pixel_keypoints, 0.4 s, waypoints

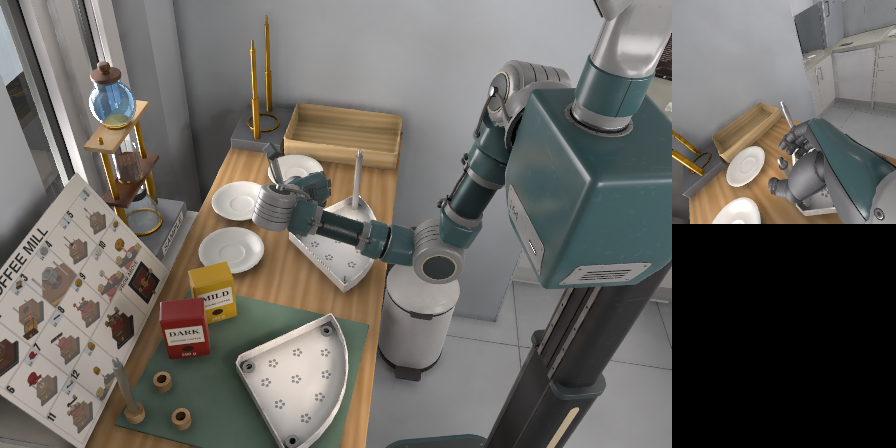R -79 -94 1279, -31 -15 94, 94 -20 28, 44, tips 15 17 125, 21 76 126, 4 77 125, -12 77 121, -27 79 110. Base. Camera 993, 5 -73 -69

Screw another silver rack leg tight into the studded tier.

R489423478451427470480413479t500500500i500500500m500500500r500500500l500500500 B500500500
